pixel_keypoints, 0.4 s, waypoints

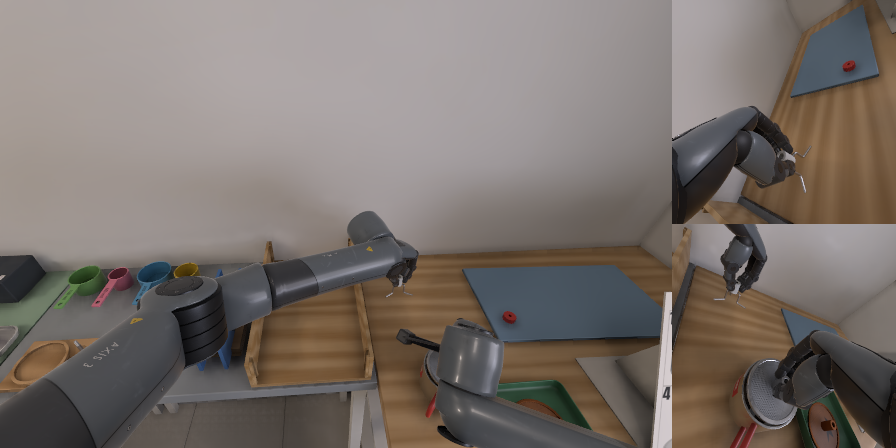R 226 260 593, 3 78 62, 58 -52 63, 8, tips 16 33 124, 24 56 124, 6 58 126, -14 42 57. L 159 136 771, 2 80 60, -75 42 -52, 8, tips 17 -33 123, 24 -57 124, 6 -58 124, -14 -43 57. Base. Camera 649, 0 -81 -59

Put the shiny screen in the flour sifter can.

R628657506612711516616699506t500517494i500495498m500488494r500499500 L568525500560583503565577497t502486495i500506498m500508496r500500500 B500500500
